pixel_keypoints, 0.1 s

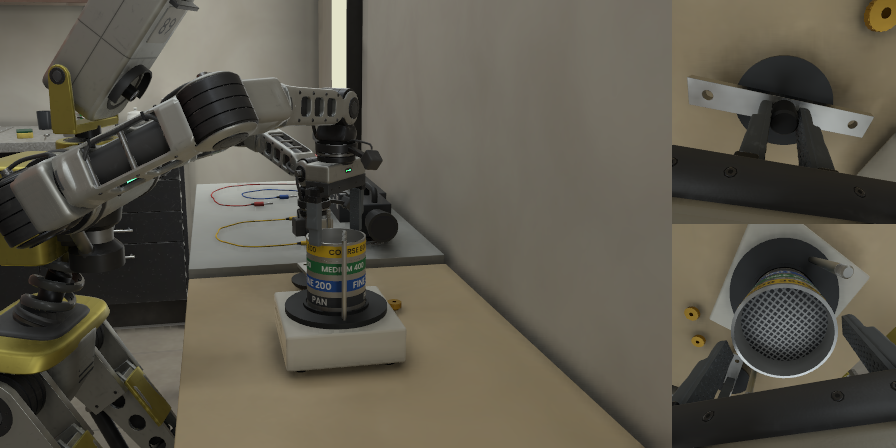R 1 11 1145, 0 97 26, -57 21 -79, 110. L -45 94 1434, 0 97 25, 33 24 -91, 25. Base. Camera 1298, 0 -97 -26

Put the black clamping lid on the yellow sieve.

R495366480516462481472484479 L478443489479527497476523482 B500500500
